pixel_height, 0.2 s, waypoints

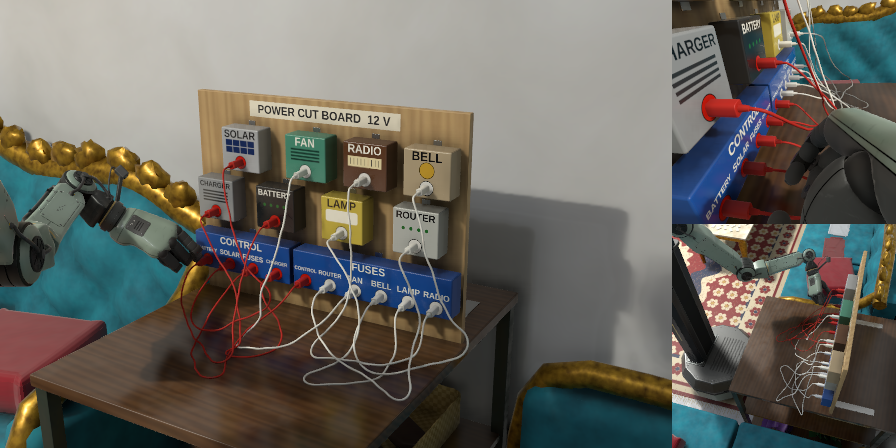R -318 586 1596, 40 76 52, 80 -2 -59, 17, tips 22 31 129, 23 82 131, 8 52 89, -13 48 80. Base. Camera 694, 0 31 95, 100 1 0

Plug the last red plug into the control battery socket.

R170264109500500500501t500499500i500500500m500500500r500500500 B500500500
